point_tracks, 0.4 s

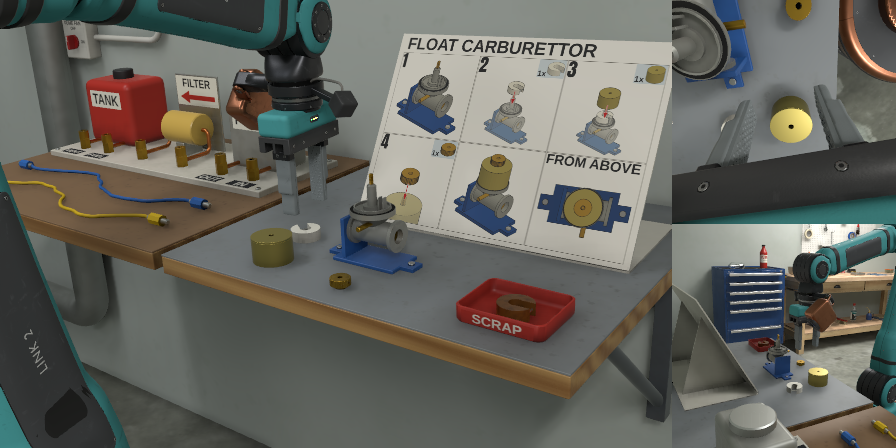R -40 -34 1064, 7 94 34, -54 32 -78, 54. Camera 1231, -6 -94 -34
0: (296.6, 105.8, 1.023)
1: (319.9, 188.7, 1.092)
2: (287.6, 205.4, 1.035)

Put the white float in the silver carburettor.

0: (293.1, 95.6, 1.116)
1: (312.9, 172.3, 1.187)
2: (285.4, 187.1, 1.127)
